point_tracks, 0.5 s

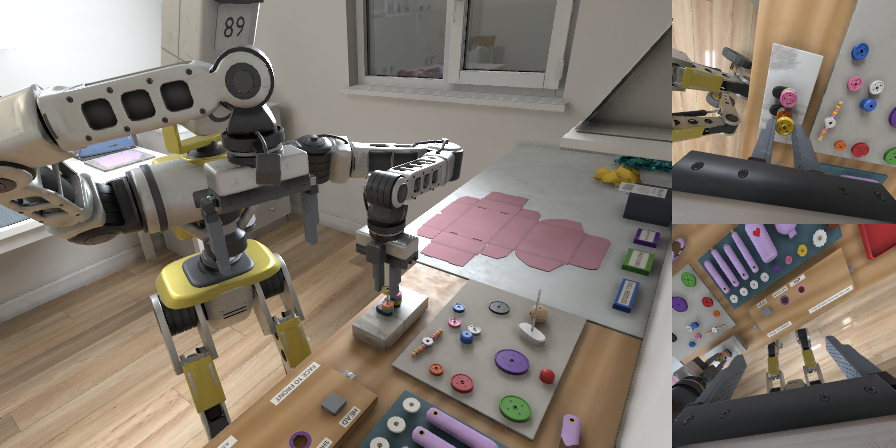R -85 31 535, 6 89 45, -84 28 -45, 110. L 100 125 830, 6 89 45, 76 25 -59, 24. Base. Camera 1369, -6 -89 -45
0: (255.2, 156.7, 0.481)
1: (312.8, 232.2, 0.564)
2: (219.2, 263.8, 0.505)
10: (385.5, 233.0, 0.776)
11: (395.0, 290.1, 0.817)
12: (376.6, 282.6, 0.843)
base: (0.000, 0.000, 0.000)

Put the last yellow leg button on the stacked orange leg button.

0: (255.1, 156.5, 0.481)
1: (312.8, 232.0, 0.564)
2: (219.1, 263.6, 0.505)
10: (385.4, 245.1, 0.787)
11: (389.8, 298.7, 0.835)
12: (381.5, 295.2, 0.847)
